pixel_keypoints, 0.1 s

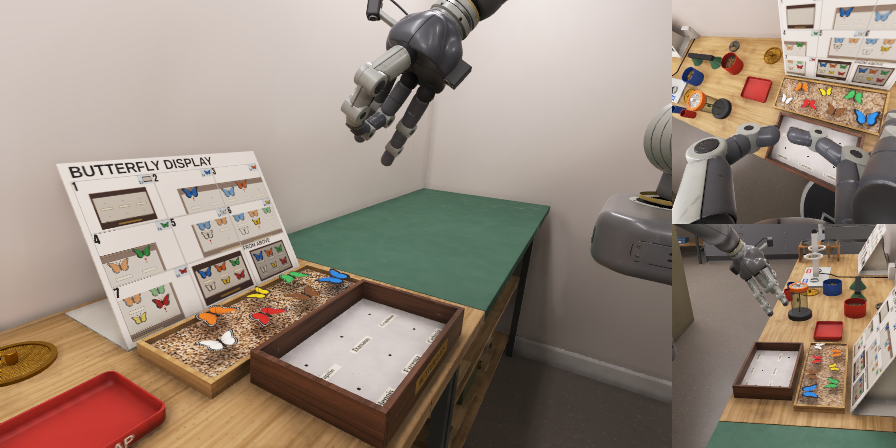R 23 -126 533, -67 73 11, 25 8 97, 8, tips 0 -17 157, 30 125 157, 0 14 160, -30 125 157. Base. Camera 1156, 5 -96 -26

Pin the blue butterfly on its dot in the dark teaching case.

R572267520507360510513373517t500500500i500500500m500500500r500500500 B500500500
